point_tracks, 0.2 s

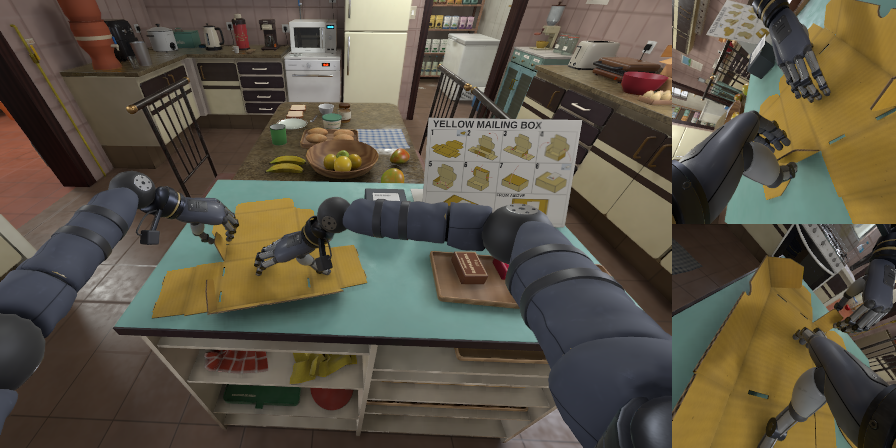R -105 126 691, 0 69 72, -100 -1 2, 96, tips 15 -36 106, 21 130 106, 3 131 107, -13 131 104, -30 124 84. L -295 35 705, -6 58 81, -94 24 -24, 27, tips 15 -25 124, 21 -66 125, 4 -67 125, -13 -68 122, -28 -69 109. Base. Head -19 40. Camera 536, 0 -77 -64
0: (286.5, 242.8, 0.604)
1: (316.0, 273.9, 0.690)
2: (269.6, 273.2, 0.692)
3: (0.015, -0.036, 0.106)
4: (0.021, 0.130, 0.106)
5: (0.003, 0.131, 0.107)
6: (-0.013, 0.131, 0.104)
7: (-0.030, 0.124, 0.084)
10: (203.5, 207.3, 0.607)
11: (209.3, 239.2, 0.699)
12: (228.5, 234.5, 0.710)
13: (0.015, -0.025, 0.124)
14: (0.021, -0.066, 0.125)
15: (0.004, -0.067, 0.125)
16: (-0.013, -0.068, 0.122)
17: (-0.028, -0.069, 0.109)
base: (0.000, 0.000, 0.000)
head: (-0.326, 0.696)

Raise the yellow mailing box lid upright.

0: (287.3, 249.1, 0.616)
1: (316.8, 278.9, 0.701)
2: (271.2, 278.6, 0.704)
4: (0.021, 0.130, 0.107)
5: (0.004, 0.130, 0.108)
7: (-0.031, 0.125, 0.084)
10: (204.4, 208.8, 0.610)
11: (211.7, 239.8, 0.703)
12: (226.9, 236.2, 0.712)
13: (0.016, -0.036, 0.121)
14: (0.021, -0.060, 0.123)
15: (0.004, -0.064, 0.124)
16: (-0.013, -0.067, 0.122)
